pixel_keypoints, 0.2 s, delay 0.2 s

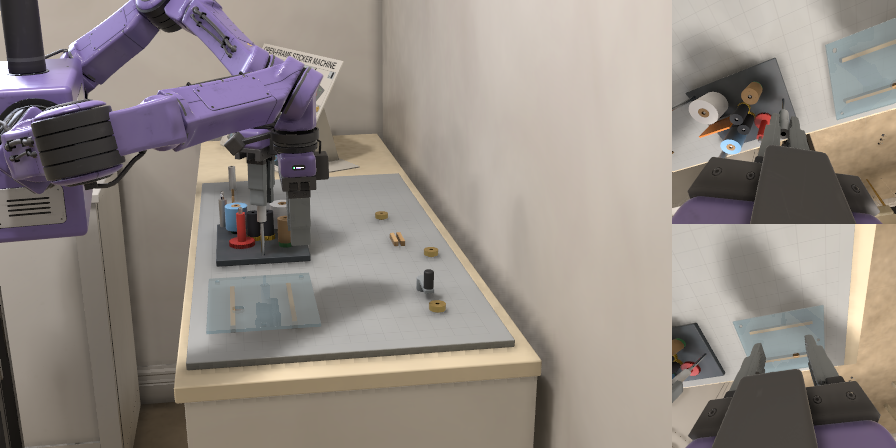R -55 8 1331, 2 95 32, 12 32 -94, 58. L -127 -47 1533, 0 96 29, -39 27 -88, 14. Base. Camera 574, -2 -95 -32

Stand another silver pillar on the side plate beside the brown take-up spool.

R459389500 L424361502422466504429460500
